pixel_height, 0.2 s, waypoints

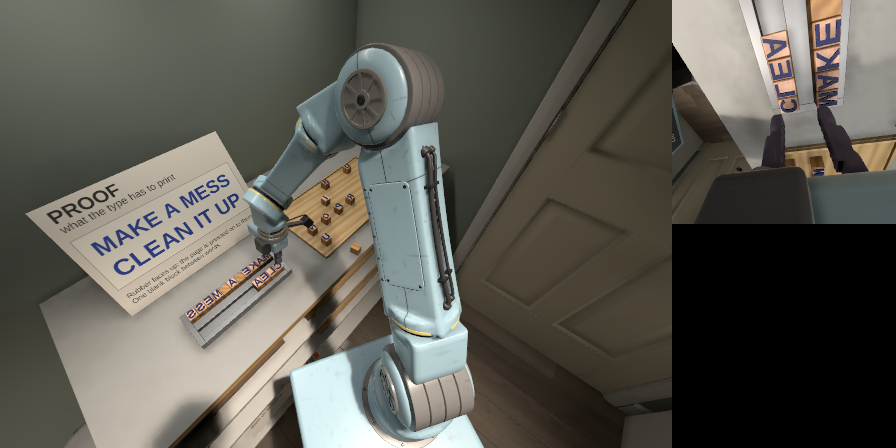R -151 569 382, -6 99 -8, -75 1 66, 34. Head -18 49. Camera 646, 0 75 66, 100 0 0

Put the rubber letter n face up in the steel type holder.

R290243076503500497500
